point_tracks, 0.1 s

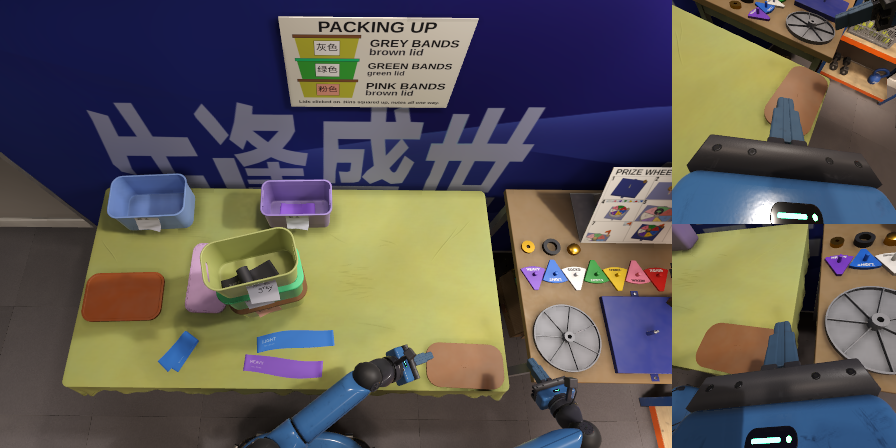R 562 403 1289, -22 -53 82, 97 -24 10, 0. L 262 383 1295, 81 -6 58, 33 87 -36, 0. Base. Camera 2247, 0 -38 -93
0: (557.0, 399.3, 1.191)
1: (527.8, 364.5, 1.288)
2: (534.2, 362.6, 1.290)
10: (395.3, 366.2, 1.226)
11: (427.3, 359.2, 1.292)
12: (424.5, 352.4, 1.299)
base: (0.000, 0.000, 0.000)

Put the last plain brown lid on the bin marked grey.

0: (553.4, 399.8, 1.209)
1: (524.9, 365.4, 1.306)
2: (531.3, 363.5, 1.308)
10: (394.5, 366.7, 1.244)
11: (426.1, 359.8, 1.310)
12: (423.4, 353.1, 1.317)
